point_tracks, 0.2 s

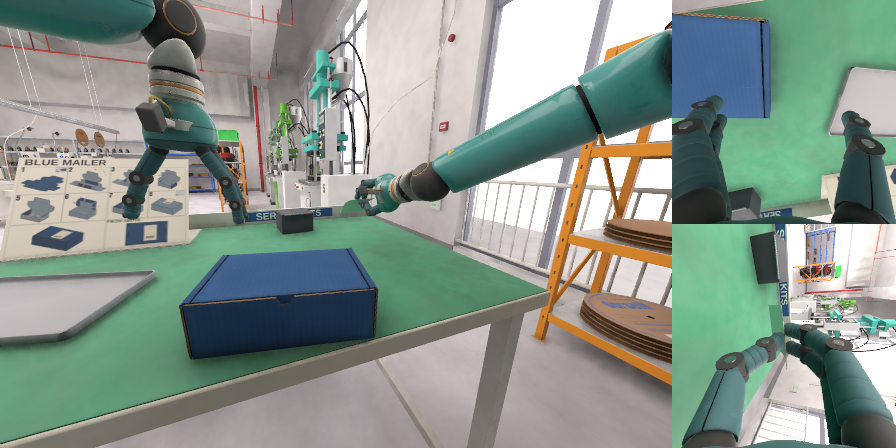R 73 -68 626, -43 4 90, -8 -100 1, 0, tips 0 -6 145, 12 7 146, -12 8 146. L -220 -19 336, -7 97 23, -99 -3 -17, 126, tips 0 75 146, 12 -74 146, -12 -74 147. Base. Head -9 14. Camera 237, 0 -97 -24
0: (389.5, 191.3, 0.518)
1: (361.7, 202.1, 0.626)
2: (361.2, 194.9, 0.626)
3: (0.000, -0.006, 0.145)
4: (0.012, 0.007, 0.146)
5: (-0.012, 0.008, 0.146)
10: (180.2, 123.9, 0.308)
11: (132.1, 208.1, 0.324)
12: (239.2, 212.0, 0.349)
13: (0.000, 0.075, 0.146)
14: (0.012, -0.074, 0.146)
15: (-0.012, -0.074, 0.147)
base: (0.000, 0.000, 0.000)
head: (-0.158, 0.245)

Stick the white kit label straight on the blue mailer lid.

0: (387.4, 190.5, 0.497)
1: (359.3, 201.8, 0.606)
2: (358.7, 194.4, 0.606)
3: (0.000, 0.001, 0.142)
4: (0.012, 0.001, 0.144)
5: (-0.012, 0.003, 0.145)
10: (182.2, 124.9, 0.310)
11: (134.2, 208.6, 0.326)
12: (240.8, 212.5, 0.350)
13: (0.000, 0.074, 0.145)
